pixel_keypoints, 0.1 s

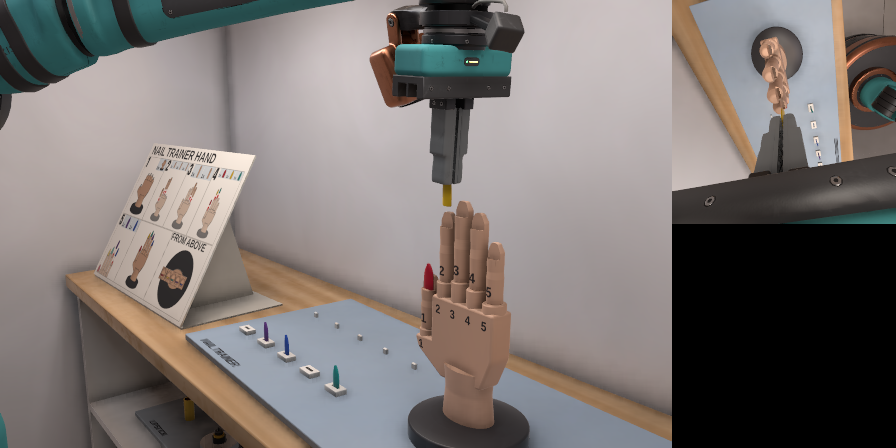R 111 -53 667, -2 97 25, -85 12 -52, 2. Camera 363, -2 -98 -19

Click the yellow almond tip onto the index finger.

R617255505615437503603440507
